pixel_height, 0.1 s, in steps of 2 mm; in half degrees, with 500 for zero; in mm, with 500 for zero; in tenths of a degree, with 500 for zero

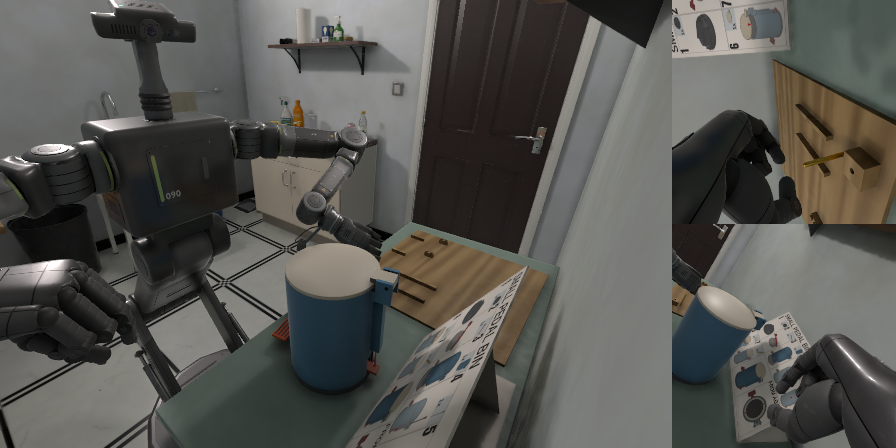R -221 247 232, 38 90 20, 81 -43 41, 5, tips 15 33 124, 15 61 126, 7 44 74, -10 40 66, -21 39 59. L 112 472 767, 68 61 39, -50 -1 87, 6, tips 18 -31 107, 18 -62 108, 6 -43 74, -10 -40 66, -21 -39 59. Base. Camera 1383, 0 44 90, 100 -1 0

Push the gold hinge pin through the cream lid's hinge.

R111342568500500500499t500499500i500500500m500500500r500500500l500500501 L374255453500500500501t500500500i500500500m500500500r500500499l500500500 B500500500
